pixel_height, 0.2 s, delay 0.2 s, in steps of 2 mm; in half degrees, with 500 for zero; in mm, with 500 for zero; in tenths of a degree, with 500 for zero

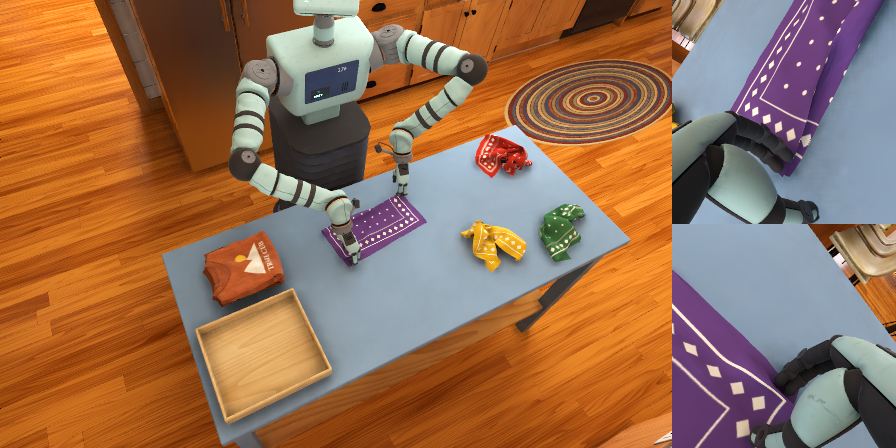R 78 1241 739, -8 99 14, 50 16 -85, 39, tips 12 14 105, 17 65 105, 4 66 105. L 253 1235 1014, -6 98 20, -26 -21 94, 39, tips 12 -13 104, 18 -65 105, 3 -65 105. Base. Camera 2098, 2 82 57, 100 -3 0

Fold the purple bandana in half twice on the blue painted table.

R348253427501500501502t500500500i501503500m500499500 L395186430500500500501t500500500i500500500m500500500 B500500500
